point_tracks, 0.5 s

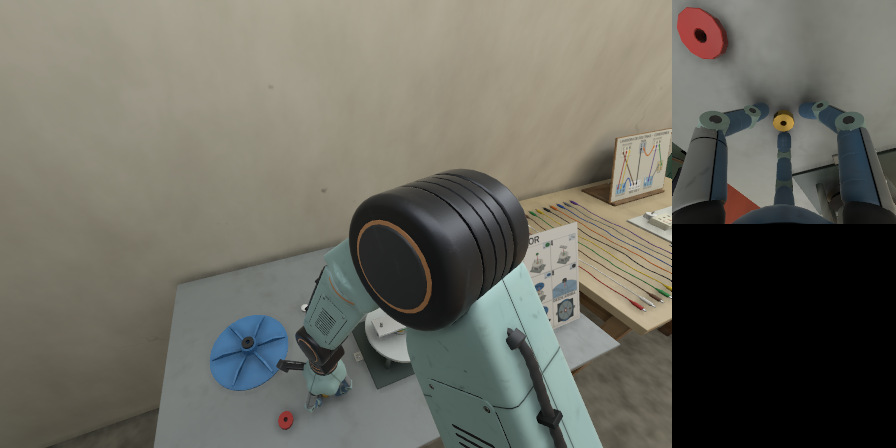R -25 401 636, 0 79 62, 56 -51 65, 40, tips 0 -28 146, 24 14 147, -24 14 147. Base. Camera 721, 0 -79 -61
0: (323.2, 366.6, 0.562)
1: (317.1, 400.8, 0.617)
2: (331.5, 378.0, 0.655)
3: (0.000, -0.028, 0.146)
4: (0.024, 0.014, 0.147)
5: (-0.024, 0.014, 0.147)
base: (0.000, 0.000, 0.000)

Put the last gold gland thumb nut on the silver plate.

0: (323.2, 366.8, 0.563)
1: (318.4, 398.8, 0.621)
2: (330.4, 379.8, 0.653)
3: (0.000, -0.023, 0.146)
4: (0.020, 0.011, 0.147)
5: (-0.020, 0.011, 0.147)
